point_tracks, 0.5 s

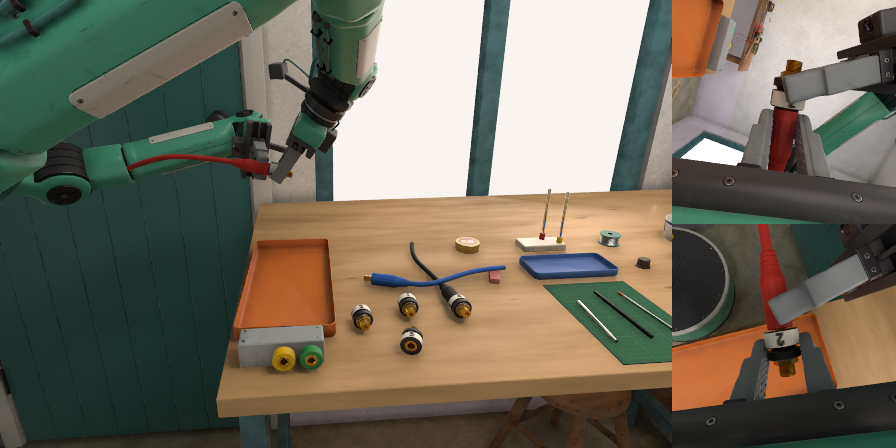R -96 -94 817, -55 68 49, 8 -55 83, 28. L -132 -101 824, 26 46 -85, 19 -88 -42, 21. Camera 1208, -1 -93 -36
0: (316.1, 115.0, 0.758)
1: (277.6, 175.8, 0.797)
2: (282.4, 163.3, 0.838)
10: (252.8, 143.7, 0.926)
11: (261.7, 154.5, 0.816)
12: (258.8, 176.2, 0.833)

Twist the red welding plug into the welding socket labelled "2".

0: (315.8, 114.4, 0.759)
1: (278.8, 171.6, 0.809)
2: (280.7, 166.4, 0.826)
10: (253.1, 136.0, 0.918)
11: (261.5, 150.8, 0.808)
12: (258.4, 178.9, 0.839)
